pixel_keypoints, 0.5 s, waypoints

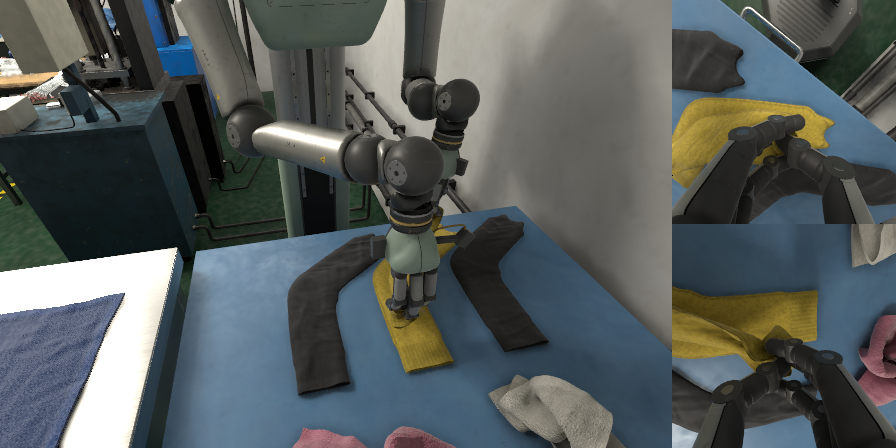R 114 130 561, 5 88 47, 18 45 -87, 0, tips 0 -2 142, 23 -9 141, 0 13 150, -23 -10 141. L 207 -35 771, -9 84 53, 72 -31 62, 0, tips 0 1 142, 23 11 141, 0 -13 150, -23 7 141. Base. Camera 1378, -2 -78 -62

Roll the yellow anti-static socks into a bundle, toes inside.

R571524500t500516489i500500500m500477490r500499499 L603401501t500484490i500500499m500523490r500501499 B500500500
